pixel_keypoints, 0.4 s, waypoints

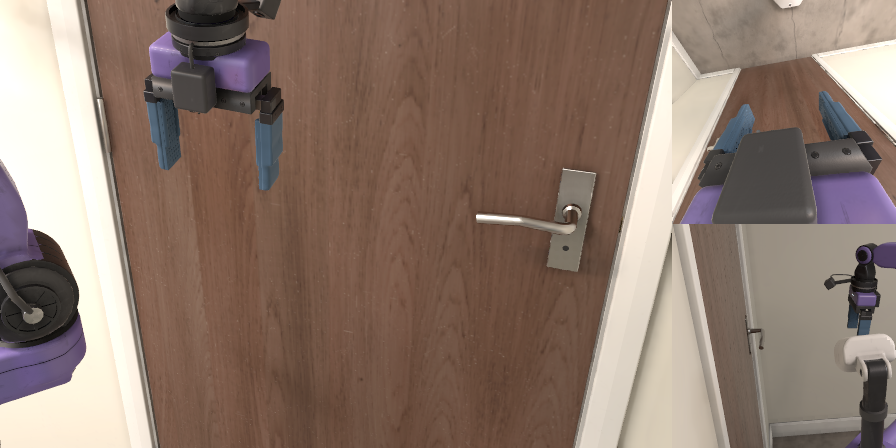R -114 -60 704, -4 80 60, -96 -20 21, 94. Camera 1467, 0 -88 -48

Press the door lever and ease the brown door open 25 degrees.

R395234519438414523368398508
